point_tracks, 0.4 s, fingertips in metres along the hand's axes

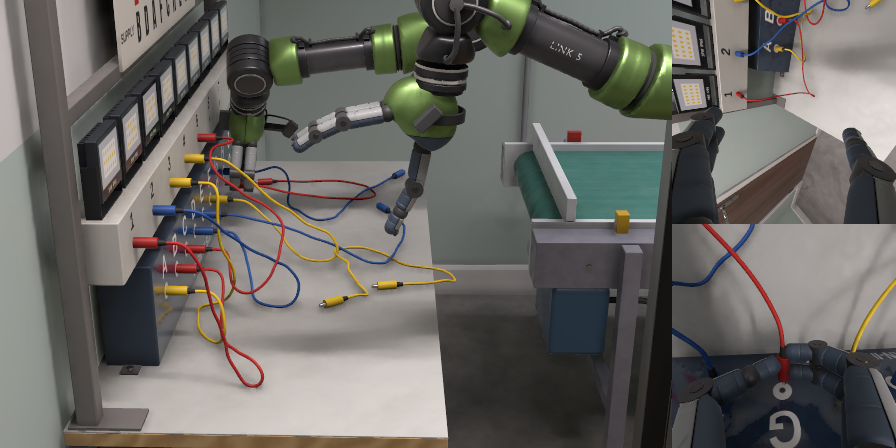R -159 -59 1726, -10 94 32, 3 32 -95, 4, tips 0 -12 126, 12 9 130, -12 10 130. L 17 -49 1169, -70 67 23, 71 64 28, 126, tips 0 75 145, 12 -74 147, -12 -74 147. Base. Camera 645, -2 -93 -37
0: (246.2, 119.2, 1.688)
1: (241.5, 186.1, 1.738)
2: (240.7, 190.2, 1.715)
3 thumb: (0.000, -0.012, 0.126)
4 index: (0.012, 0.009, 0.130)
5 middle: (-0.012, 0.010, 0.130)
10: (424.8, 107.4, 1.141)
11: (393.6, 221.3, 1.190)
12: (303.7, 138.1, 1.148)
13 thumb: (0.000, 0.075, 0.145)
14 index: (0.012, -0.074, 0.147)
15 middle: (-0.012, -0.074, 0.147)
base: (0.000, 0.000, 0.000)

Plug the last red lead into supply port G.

0: (240.9, 120.3, 1.692)
1: (235.7, 187.4, 1.739)
2: (234.9, 190.7, 1.720)
3 thumb: (0.000, 0.000, 0.118)
4 index: (0.012, 0.000, 0.124)
5 middle: (-0.012, -0.001, 0.124)
10: (424.3, 107.6, 1.141)
11: (393.2, 221.4, 1.190)
12: (303.3, 138.4, 1.148)
